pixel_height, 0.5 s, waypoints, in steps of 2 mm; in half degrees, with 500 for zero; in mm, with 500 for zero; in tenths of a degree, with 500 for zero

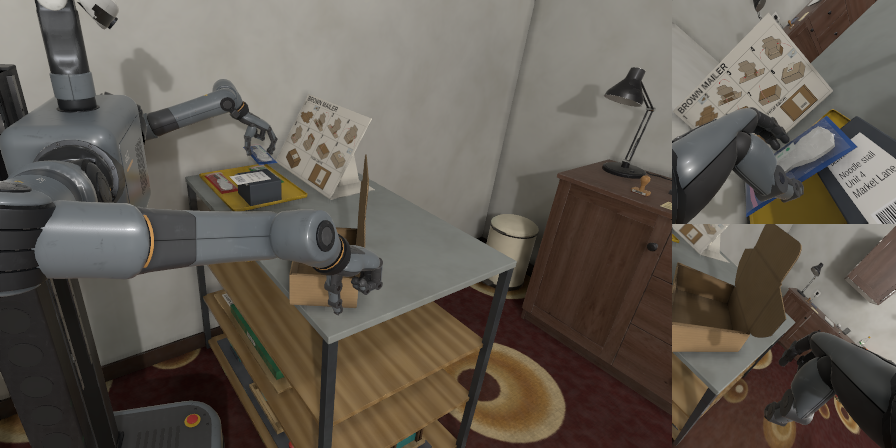R 54 481 653, 10 99 10, 71 -15 69, 39, tips 17 8 124, 27 84 125, 6 44 75, -13 40 67. L -235 486 1462, 0 100 2, -89 0 -46, 57, tips 16 -8 124, 27 -81 125, 6 -81 124, -13 -42 57. Base. Camera 1447, 2 46 89, 100 -5 0

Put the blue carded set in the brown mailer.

R353294483500500500501t500500500i500500500m500500500r500500500 L297166480498533500485t501490500i500504500m500505500r500501501 B500500500
